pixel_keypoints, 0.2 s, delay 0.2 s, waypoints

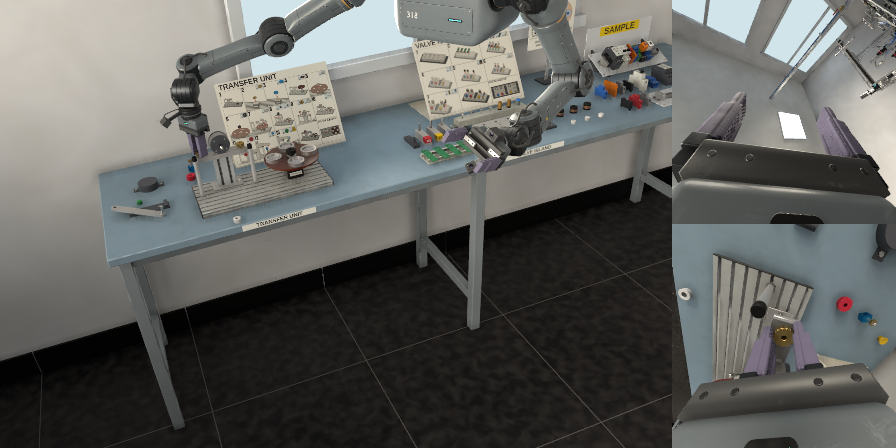R -438 -233 2059, 9 83 55, -74 -31 59, 26. L 286 -162 1433, -69 20 -70, 61 68 -40, 94. Base. Camera 1871, -9 -83 -55

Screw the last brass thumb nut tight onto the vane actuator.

R356339500363393502363389497 L654382500 B500499500
